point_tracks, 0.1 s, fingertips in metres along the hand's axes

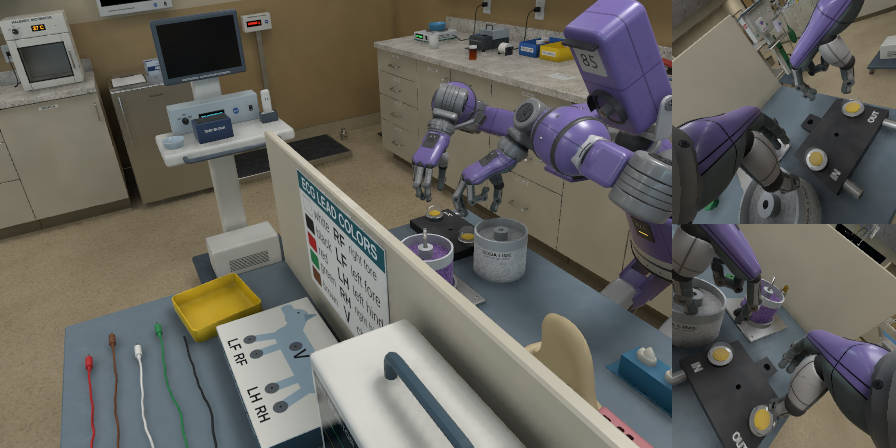R 235 -81 1307, 9 88 47, -67 40 -63, 49, tips 15 15 124, 24 79 126, 7 79 125, -10 40 65. L 315 -36 1189, 9 88 47, 100 -8 -4, 49, tips 15 -15 124, 24 -79 126, 6 -79 125, -10 -41 65. Base. Camera 679, -10 -88 -47
0: (431.5, 142.7, 1.251)
1: (439.7, 184.6, 1.329)
2: (424.0, 194.9, 1.285)
3 thumb: (0.015, 0.015, 0.124)
4 index: (0.024, 0.079, 0.126)
5 middle: (0.007, 0.079, 0.125)
6 ring: (-0.010, 0.040, 0.065)
10: (479.7, 155.6, 1.133)
11: (493.5, 205.3, 1.188)
12: (462.1, 207.8, 1.191)
13 thumb: (0.015, -0.015, 0.124)
14 index: (0.024, -0.079, 0.126)
15 middle: (0.006, -0.079, 0.125)
16 ring: (-0.010, -0.041, 0.065)
base: (0.000, 0.000, 0.000)

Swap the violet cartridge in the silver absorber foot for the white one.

0: (430.3, 139.7, 1.197)
1: (438.9, 183.5, 1.275)
2: (422.4, 194.3, 1.231)
6 ring: (-0.010, 0.040, 0.066)
10: (496.2, 157.0, 1.090)
11: (509.9, 208.2, 1.146)
12: (477.4, 211.5, 1.147)
13 thumb: (0.016, -0.015, 0.125)
15 middle: (0.007, -0.079, 0.125)
